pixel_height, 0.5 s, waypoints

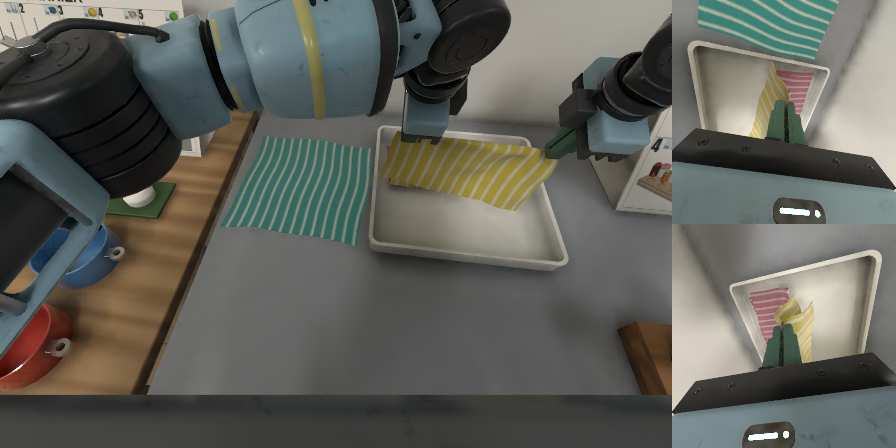R 330 320 362, 5 93 36, -12 36 -93, 2. L 114 311 389, 4 92 39, 12 -39 91, 2. Base. Head 0 55. Camera 487, 0 82 57, 100 0 0

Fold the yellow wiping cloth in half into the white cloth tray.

R548136151506500499501 L414120161506500500501 B500500500
